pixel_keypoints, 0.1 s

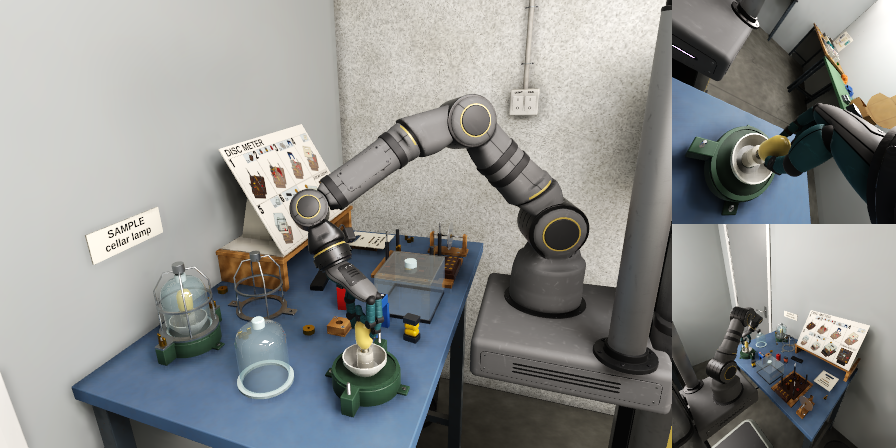R 47 173 759, 6 94 33, 66 21 -72, 18, tips 13 18 104, 12 60 105, 5 36 62. Base. Camera 532, -6 -94 -33

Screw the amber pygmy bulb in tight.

R523556499518651490536655511t500498500i501494500m500500500 B500500500
